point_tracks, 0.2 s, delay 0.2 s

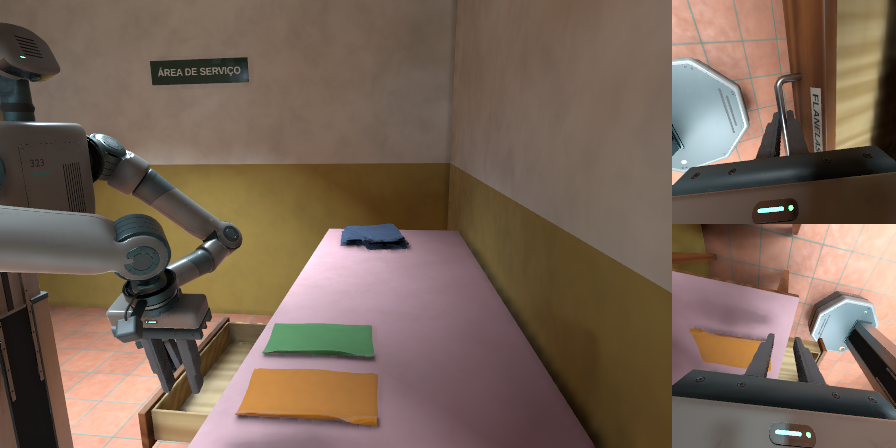R -246 254 671, 4 87 50, -100 0 9, 36. L -426 419 1152, 36 92 16, 92 -33 -19, 12. Base. Camera 1371, -2 -98 -22
0: (163.2, 325.5, 0.611)
1: (198.5, 382.0, 0.668)
2: (164.6, 380.7, 0.673)
10: (161.5, 337.2, 1.133)
11: (185.1, 373.8, 1.149)
12: (175.3, 376.9, 1.155)
base: (0.000, 0.000, 0.000)

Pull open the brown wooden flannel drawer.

0: (162.6, 325.0, 0.611)
1: (198.0, 381.6, 0.668)
2: (164.2, 380.4, 0.673)
10: (155.4, 336.4, 1.134)
11: (175.9, 374.1, 1.152)
12: (169.6, 375.8, 1.156)
